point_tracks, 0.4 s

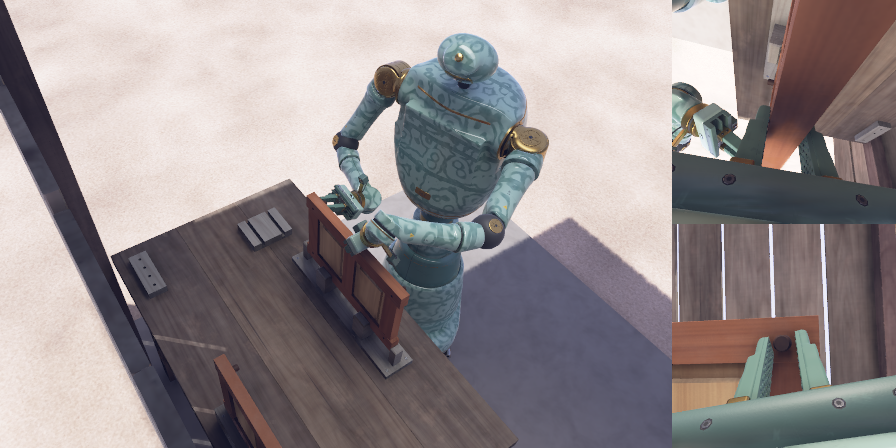R -33 -60 1741, -66 8 -75, -55 -74 40, 24. L 51 61 1621, -33 25 91, -82 41 -40, 28. Base. Camera 2388, 4 -66 -75
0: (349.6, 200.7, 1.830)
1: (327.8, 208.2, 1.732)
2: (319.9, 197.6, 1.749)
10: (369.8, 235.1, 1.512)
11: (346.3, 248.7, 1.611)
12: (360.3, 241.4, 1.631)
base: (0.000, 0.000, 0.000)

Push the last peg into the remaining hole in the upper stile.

0: (350.7, 199.9, 1.831)
1: (329.2, 207.5, 1.733)
2: (321.2, 197.0, 1.750)
10: (369.5, 235.7, 1.513)
11: (347.8, 248.3, 1.615)
12: (358.7, 242.6, 1.630)
